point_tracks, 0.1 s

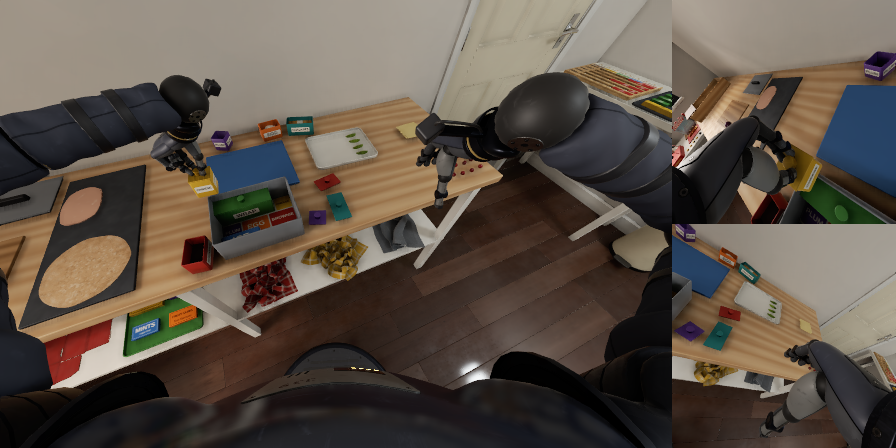R 192 -89 454, 0 57 82, -5 -82 57, 96, tips 15 -12 123, 21 106 124, 4 106 125, -13 107 122, -28 104 102. L -364 -140 575, -1 56 83, 98 19 -12, 13, tips 14 -26 125, 24 -54 126, 6 -54 125, -10 -43 56, -22 -42 51. Base. Camera 572, 0 -57 -82
0: (455.6, 124.0, 0.356)
1: (438.4, 201.2, 0.421)
2: (421.9, 160.5, 0.487)
3: (0.015, -0.012, 0.123)
4: (0.021, 0.106, 0.124)
5: (0.004, 0.106, 0.125)
6: (-0.013, 0.107, 0.122)
7: (-0.028, 0.104, 0.102)
10: (164.0, 125.4, 0.476)
11: (199.1, 169.4, 0.573)
12: (187.6, 167.4, 0.577)
13: (0.014, -0.026, 0.125)
14: (0.024, -0.054, 0.126)
15: (0.006, -0.054, 0.125)
16: (-0.010, -0.043, 0.056)
17: (-0.022, -0.042, 0.051)
base: (0.000, 0.000, 0.000)

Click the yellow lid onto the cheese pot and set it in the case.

0: (455.5, 124.2, 0.356)
1: (438.3, 201.3, 0.421)
2: (421.8, 160.6, 0.487)
10: (187.9, 122.4, 0.479)
11: (216.6, 166.3, 0.577)
12: (209.5, 165.1, 0.580)
13: (0.016, -0.037, 0.122)
14: (0.023, -0.047, 0.124)
15: (0.006, -0.051, 0.123)
17: (-0.021, -0.041, 0.051)
